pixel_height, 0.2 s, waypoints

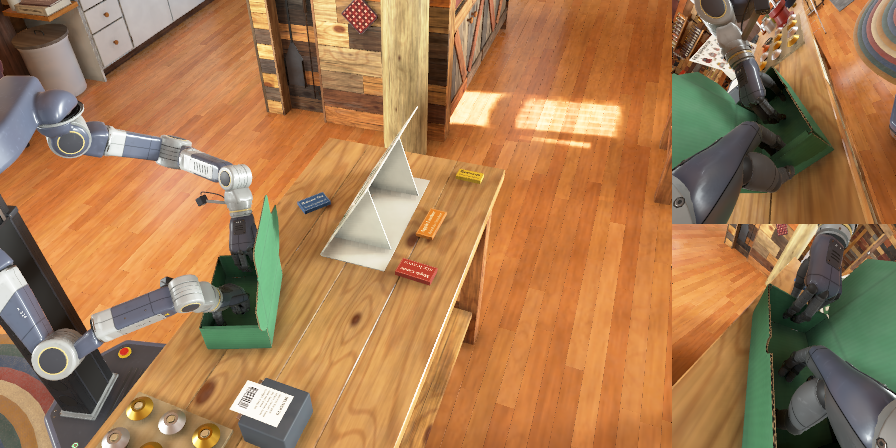R -364 1152 973, 1 100 -1, 51 1 86, 46, tips 15 15 124, 23 76 125, 6 76 125, -10 41 61, -22 40 56. L -339 1120 1131, 10 99 1, 1 -1 100, 4, tips 17 -41 124, 25 -59 127, 5 -60 126, -10 -45 56, -22 -42 51. Base. Camera 1169, -6 66 75, 100 9 0

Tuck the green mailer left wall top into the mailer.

R232322000497500502485t499504500i500499501m500500501r500500500l500500500 L247266034503499502496t500484494i497513495m501510495r500501500l500500500 B500500500
